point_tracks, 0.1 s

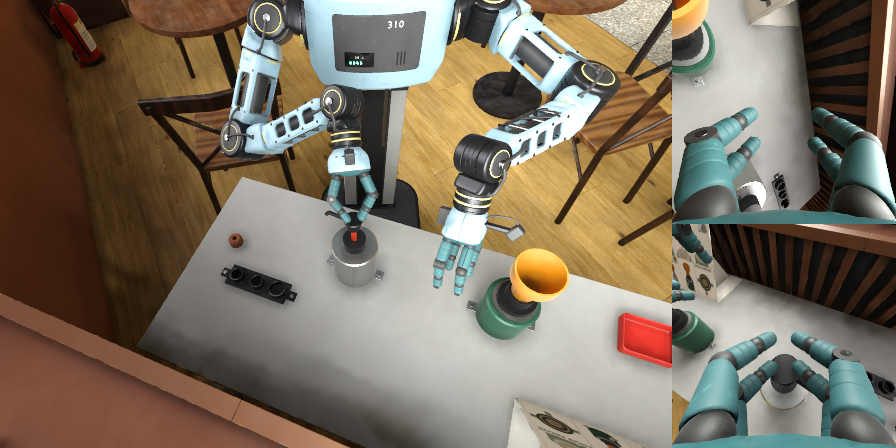R 36 -19 811, 11 99 12, -99 11 0, 14, tips 19 -15 131, 19 15 131, -19 17 131, -19 -16 131. L 216 94 732, -8 90 42, -51 33 -80, 55, tips 19 36 131, 19 -35 131, -19 -35 131, -19 36 131. Base. Camera 960, -5 -51 -86
0: (346.6, 153.8, 0.797)
1: (361.1, 212.5, 0.811)
2: (344.4, 214.3, 0.811)
3: (0.019, -0.015, 0.131)
4: (0.019, 0.015, 0.131)
5: (-0.019, 0.017, 0.131)
6: (-0.019, -0.016, 0.131)
10: (467.5, 214.3, 0.681)
11: (447.1, 283.3, 0.702)
12: (458.4, 265.7, 0.762)
13: (0.019, 0.036, 0.131)
14: (0.019, -0.035, 0.131)
15: (-0.019, -0.035, 0.131)
16: (-0.019, 0.036, 0.131)
base: (0.000, 0.000, 0.000)

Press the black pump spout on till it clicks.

0: (346.4, 154.2, 0.796)
1: (362.4, 212.8, 0.810)
2: (342.7, 214.9, 0.810)
3: (0.019, -0.020, 0.131)
4: (0.019, 0.020, 0.131)
5: (-0.019, 0.020, 0.132)
6: (-0.019, -0.020, 0.131)
10: (467.5, 214.8, 0.681)
11: (447.1, 283.8, 0.702)
12: (458.6, 266.0, 0.762)
14: (0.019, -0.036, 0.132)
15: (-0.019, -0.036, 0.132)
